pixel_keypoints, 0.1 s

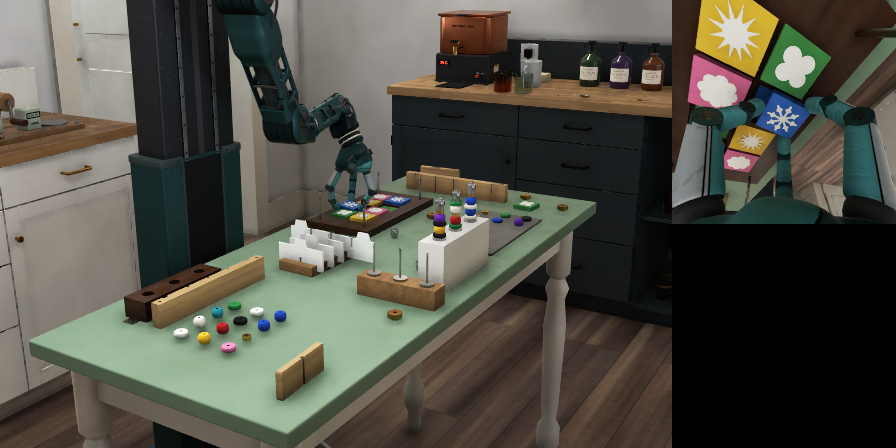R 37 -54 2188, -8 93 36, -82 -26 50, 55, tips 0 -34 152, 32 18 152, -32 18 152. Base. Camera 644, -2 -95 -30

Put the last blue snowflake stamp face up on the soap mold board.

R517400500526473499500461501t500499500i501500500m499500500 B500500500
